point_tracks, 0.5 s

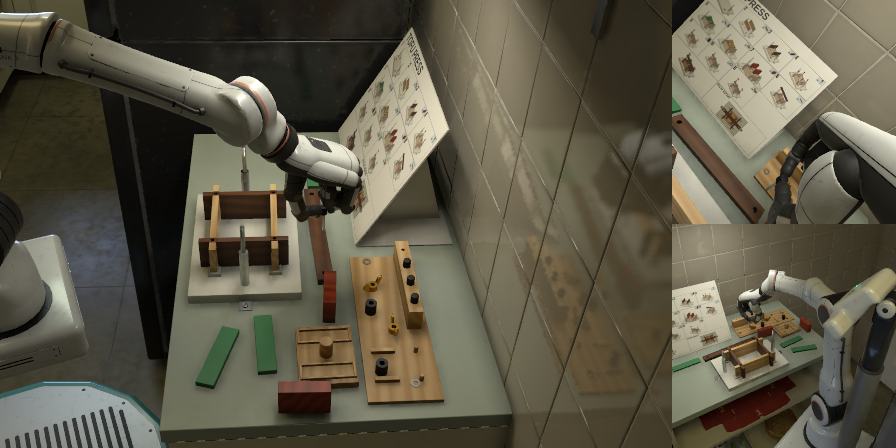R -18 -14 1324, 2 77 64, 92 -26 28, 1, tips 25 50 154, 26 80 156, 9 64 89, -15 61 80, -31 59 72. Base. Camera 950, 3 -78 -62
0: (322.5, 158.4, 1.248)
1: (319.3, 216.5, 1.321)
2: (330.2, 213.4, 1.327)
3: (0.025, 0.050, 0.154)
4: (0.026, 0.080, 0.156)
5: (0.009, 0.064, 0.089)
6: (-0.015, 0.061, 0.080)
7: (-0.031, 0.059, 0.072)
base: (0.000, 0.000, 0.000)

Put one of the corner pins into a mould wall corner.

0: (271.1, 161.6, 1.245)
1: (269.9, 219.3, 1.319)
2: (280.7, 216.2, 1.326)
3: (0.025, 0.055, 0.152)
4: (0.027, 0.075, 0.154)
5: (0.009, 0.063, 0.089)
6: (-0.015, 0.062, 0.079)
7: (-0.030, 0.059, 0.072)
